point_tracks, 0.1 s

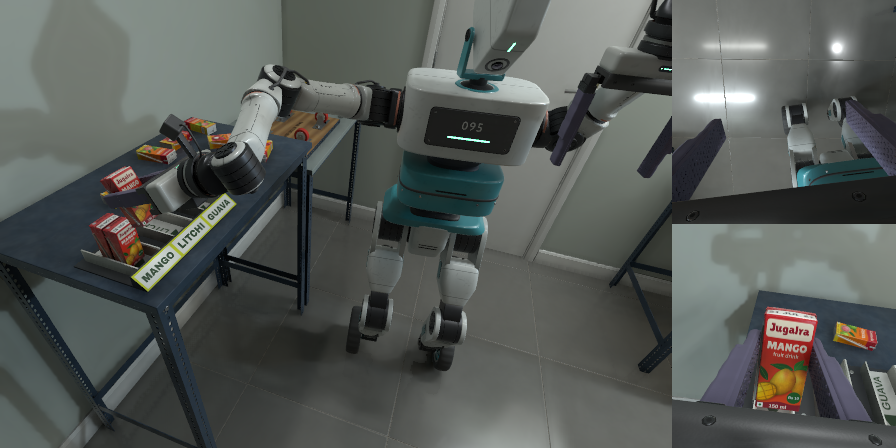R -369 -56 650, -89 9 46, 33 -56 76, 49. L 435 -101 602, -7 79 61, -98 -16 9, 128. Base. Camera 573, 6 -79 -61
0: (172.4, 181.5, 0.595)
1: (110.3, 201.3, 0.624)
2: (140.3, 182.1, 0.676)
10: (643.3, 86.8, 0.529)
11: (554.0, 155.0, 0.609)
12: (649.1, 167.8, 0.595)
base: (0.000, 0.000, 0.000)

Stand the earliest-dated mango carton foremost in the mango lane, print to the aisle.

0: (171.3, 181.9, 0.595)
1: (109.8, 201.3, 0.624)
2: (139.2, 182.6, 0.675)
10: (642.5, 87.8, 0.529)
11: (553.2, 156.0, 0.609)
12: (648.4, 168.6, 0.595)
base: (-0.016, 0.000, 0.024)
